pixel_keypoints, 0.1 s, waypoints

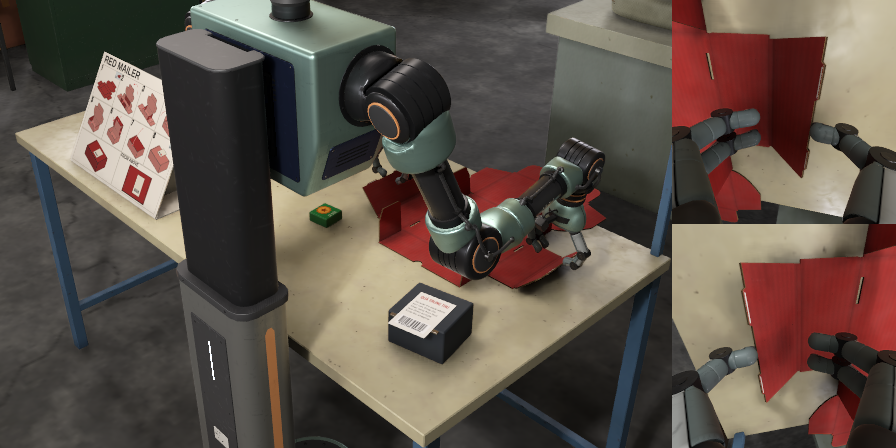R 440 67 1762, -6 79 61, -66 -49 56, 46, tips 0 -34 129, 12 30 130, -12 30 130. L 136 -105 2052, 13 89 43, -66 -25 71, 46, tips 0 33 128, 12 -30 130, -12 -30 131. Base. Camera 1048, -3 -85 -52

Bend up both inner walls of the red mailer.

R716464508716545507694526504t500509498i500500500m500500500 L560362489555428489571438493t500490498i500500501m500500500 B500499500
